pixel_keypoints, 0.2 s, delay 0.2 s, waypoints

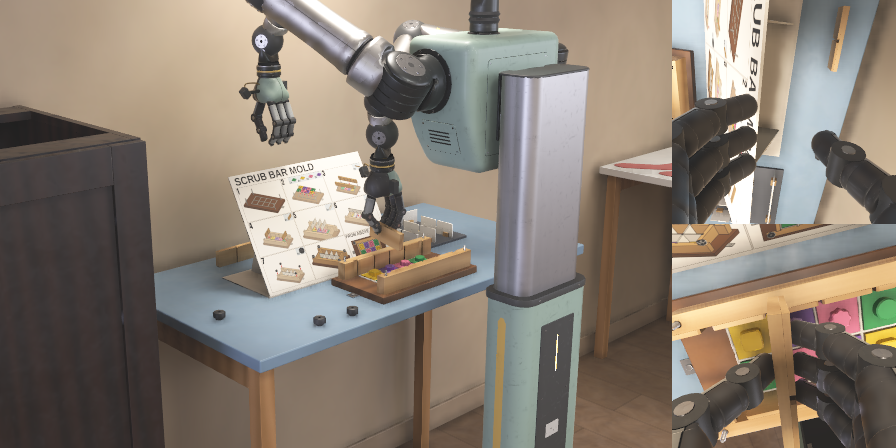R 111 6 2314, 2 93 38, 83 -22 51, 6, tips 0 -13 144, 23 11 146, 0 11 146, -23 11 146. L -160 -216 2356, 2 96 27, -71 -18 68, 36, tips 0 28 145, 23 -26 147, 0 -26 147, -23 -26 147. Base. Camera 1638, -1 -96 -28

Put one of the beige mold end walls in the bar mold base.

R532455475528528476534524475t500529482i500481491m500485493r500482492 L396324512391394511403398512t500500500i500500500m500500500r500500500 B500500500
